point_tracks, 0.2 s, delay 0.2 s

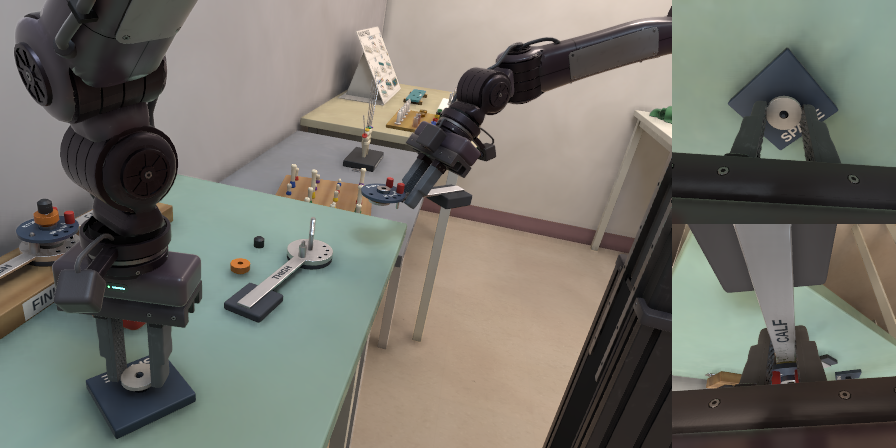R 117 -44 818, -58 81 6, 51 42 -75, 18. L -188 137 477, -10 90 43, -99 -13 3, 31. Base. Camera 1224, 11 -90 -43
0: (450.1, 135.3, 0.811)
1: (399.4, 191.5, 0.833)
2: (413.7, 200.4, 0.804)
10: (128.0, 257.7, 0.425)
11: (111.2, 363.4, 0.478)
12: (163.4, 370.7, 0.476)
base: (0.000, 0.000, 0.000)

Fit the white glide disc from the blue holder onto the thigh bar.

0: (450.0, 135.1, 0.811)
1: (402.7, 193.4, 0.826)
2: (410.2, 198.0, 0.811)
10: (127.8, 240.7, 0.419)
11: (126.5, 352.1, 0.470)
12: (147.5, 355.0, 0.470)
